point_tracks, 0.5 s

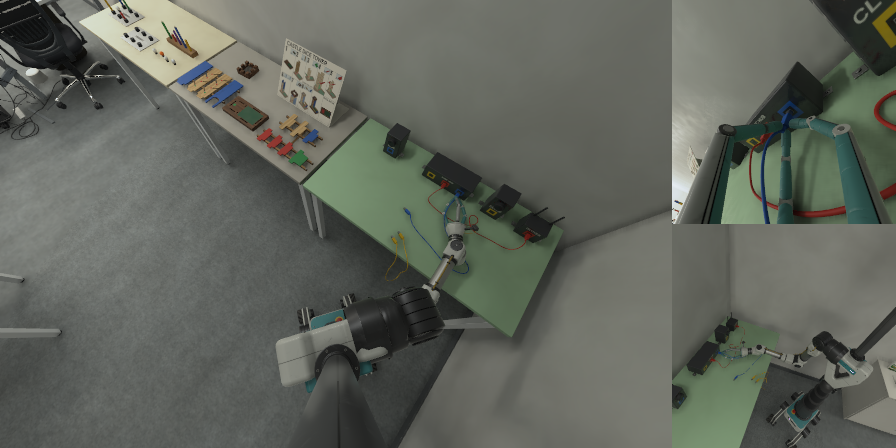R 579 -119 1202, 21 -87 44, 16 47 87, 9, tips 0 -9 199, 14 8 199, -5 7 199. Base. Camera 1099, 0 -40 -92
0: (454.5, 219.9, 1.149)
1: (455.1, 196.7, 1.189)
2: (453.6, 200.1, 1.214)
3: (0.000, -0.009, 0.199)
4: (0.014, 0.008, 0.199)
5: (-0.005, 0.007, 0.199)
base: (0.000, 0.000, 0.000)

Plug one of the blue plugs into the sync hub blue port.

0: (453.3, 218.7, 1.153)
1: (455.6, 196.5, 1.195)
2: (454.6, 198.8, 1.213)
3: (0.000, -0.005, 0.198)
4: (0.013, 0.008, 0.199)
5: (-0.001, 0.001, 0.197)
